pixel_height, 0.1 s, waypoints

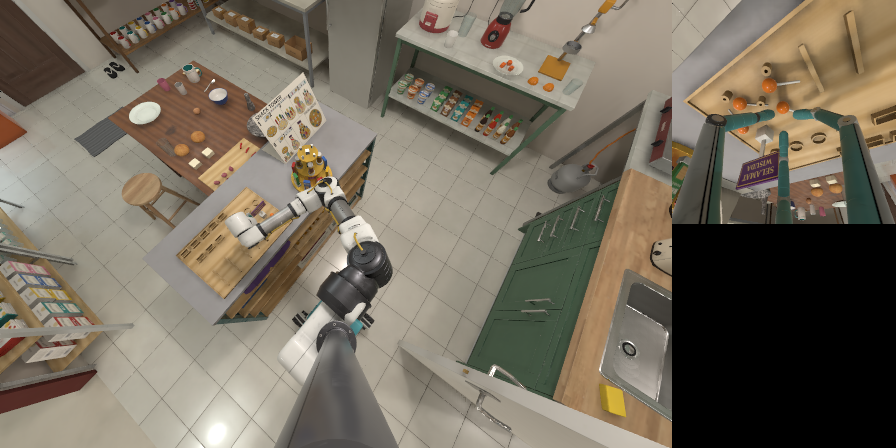R -404 1061 407, -12 94 32, -98 -17 12, 32, tips 0 -23 200, 19 11 199, -20 11 199. Base. Head -50 68. Camera 1120, 0 93 37, 100 0 0

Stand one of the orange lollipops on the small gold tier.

R257227040500501500501t500500499i500500500m500500500 B500500500 E500500
